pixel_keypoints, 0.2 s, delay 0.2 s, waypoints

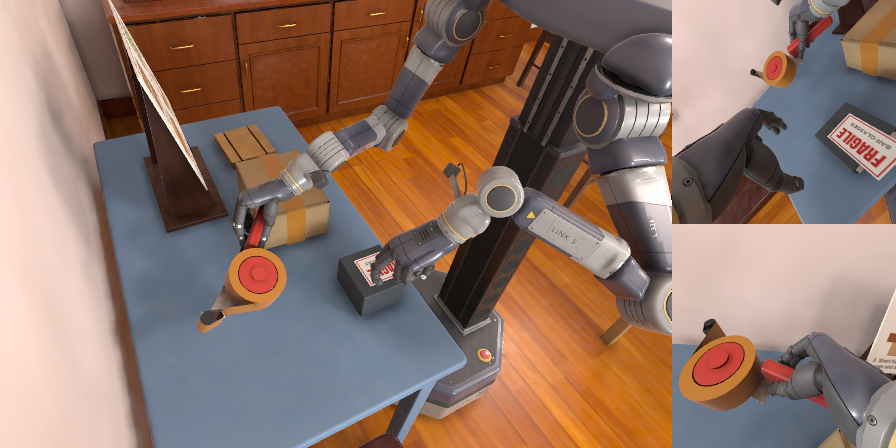R -176 32 860, -28 93 25, -93 -19 -31, 15, tips 17 23 128, 22 57 126, 7 49 120, -8 32 106, -21 32 95. L 125 92 801, -7 69 72, 98 -9 19, 80, tips 15 1 124, 23 -94 126, 6 -94 125, -10 -40 66, -22 -40 59. Base. Camera 825, 7 -69 -72

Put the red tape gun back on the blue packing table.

R426458504418546492407542500t490522495i498483493m498491493r502494493l504496496 L578507500589567499541575501t500500500m500500500r500500500l500500500 B500500500
